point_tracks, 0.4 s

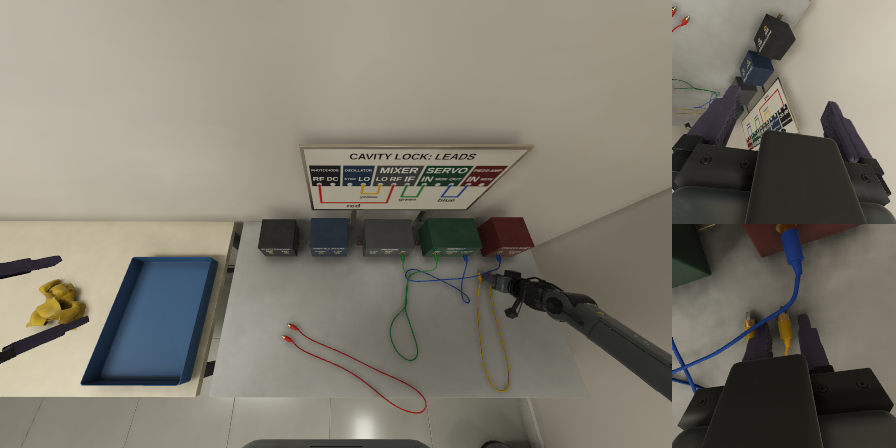R 593 202 847, 5 -2 100, 99 9 -5, 32. L -430 109 349, 28 -14 95, -40 -92 -2, 94. Base. Head 0 64. Camera 871, 0 -44 -90
0: (515.7, 285.9, 0.728)
1: (484.7, 275.6, 0.849)
2: (498.9, 277.0, 0.846)
10: (-106.0, 342.4, 0.236)
11: (44.0, 259.2, 0.348)
12: (74.7, 325.9, 0.350)
base: (0.000, 0.000, 0.000)
head: (0.000, 1.118)

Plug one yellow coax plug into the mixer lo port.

0: (515.0, 285.8, 0.732)
1: (488.3, 276.0, 0.852)
2: (493.8, 276.6, 0.851)
10: (-106.0, 342.5, 0.236)
11: (44.0, 259.3, 0.348)
12: (74.7, 325.9, 0.350)
head: (0.002, 1.118)
